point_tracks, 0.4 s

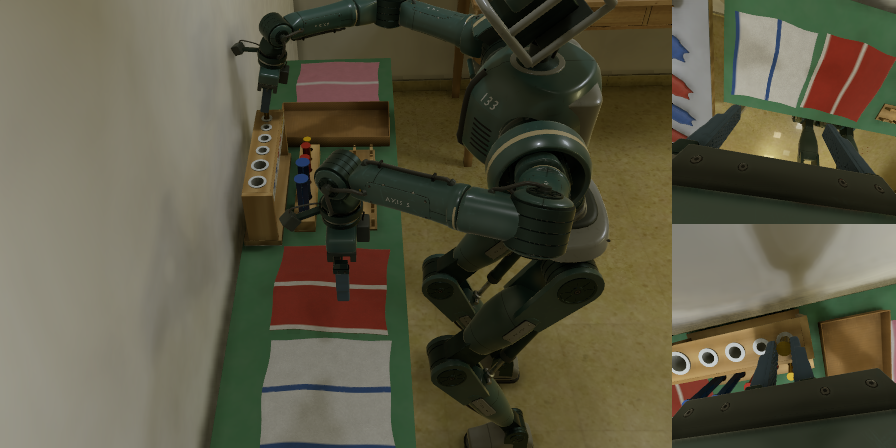R -175 -298 1748, -18 70 69, 2 -70 72, 18. L 14 75 1209, 4 72 69, 3 -69 72, 110. Base. Camera 1195, -4 -72 -69
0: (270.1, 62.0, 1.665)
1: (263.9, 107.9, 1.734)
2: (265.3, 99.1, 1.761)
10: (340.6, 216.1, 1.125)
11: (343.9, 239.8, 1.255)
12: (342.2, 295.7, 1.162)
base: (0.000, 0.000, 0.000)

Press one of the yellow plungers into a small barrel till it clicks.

0: (270.6, 65.8, 1.673)
1: (264.6, 110.5, 1.744)
2: (265.7, 103.5, 1.766)
